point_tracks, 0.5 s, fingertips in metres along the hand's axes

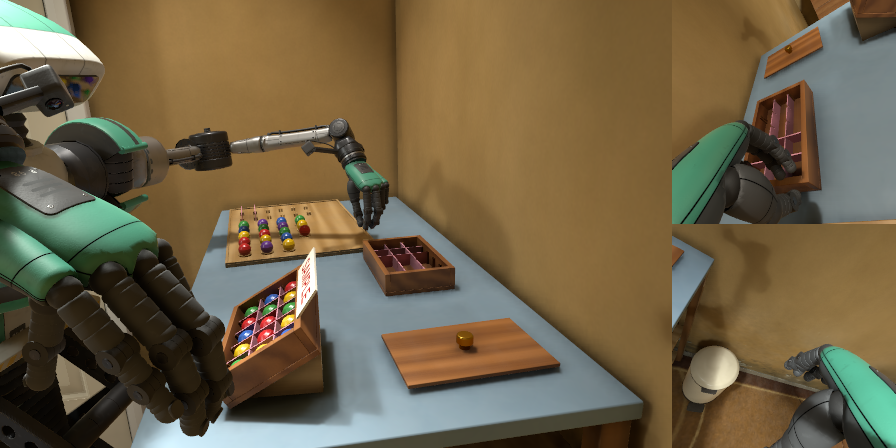R -127 92 284, 5 96 28, 98 1 -20, 96, tips 15 -12 123, 21 106 124, 4 106 125, -13 107 122, -28 104 102. L 64 -4 1066, 6 98 21, -50 -15 85, 17, tips 15 -31 125, 23 -63 126, 6 -63 125, -10 -40 65, -21 -39 59. Base. Camera 377, -5 -96 -28
0: (83.0, 180.1, 0.251)
1: (39.7, 370.8, 0.296)
2: (212.5, 384.8, 0.273)
3 thumb: (0.015, -0.012, 0.123)
4 index: (0.021, 0.106, 0.124)
5 middle: (0.004, 0.106, 0.125)
6 ring: (-0.013, 0.107, 0.122)
7 little: (-0.028, 0.104, 0.102)
10: (361.3, 167.6, 1.041)
11: (359.2, 219.9, 1.082)
12: (368.4, 222.4, 1.050)
13 thumb: (0.015, -0.031, 0.125)
14 index: (0.023, -0.063, 0.126)
15 middle: (0.006, -0.063, 0.125)
16 ring: (-0.010, -0.040, 0.065)
17 little: (-0.021, -0.039, 0.059)
base: (0.000, 0.000, 0.000)

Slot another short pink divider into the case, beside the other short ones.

0: (82.7, 180.5, 0.251)
1: (39.4, 371.6, 0.295)
2: (212.3, 385.5, 0.272)
10: (323.9, 159.6, 1.135)
11: (321.7, 208.1, 1.174)
12: (333.2, 209.4, 1.150)
16 ring: (-0.010, -0.041, 0.066)
